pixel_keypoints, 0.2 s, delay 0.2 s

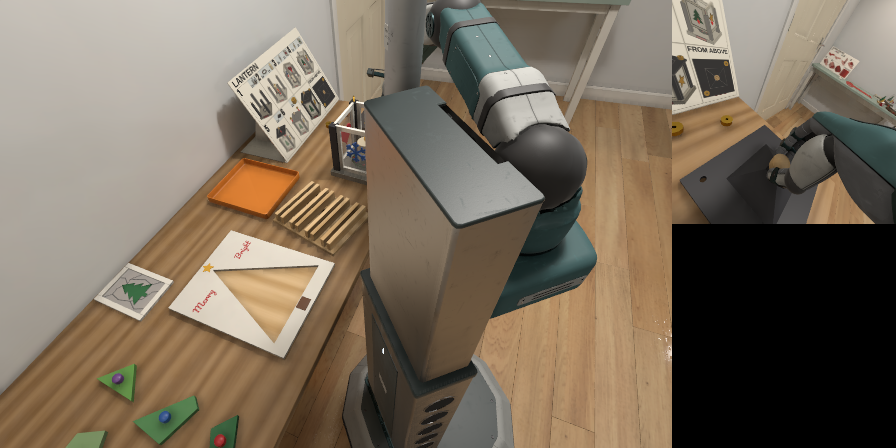R 162 -408 1246, -17 62 76, 18 -74 65, 19, tips 15 30 124, 21 63 125, 3 64 125. Base. Camera 1567, -9 -67 -74

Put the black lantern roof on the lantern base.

R558229448546288456547283449t503530487i499480492m501489495 B500500500
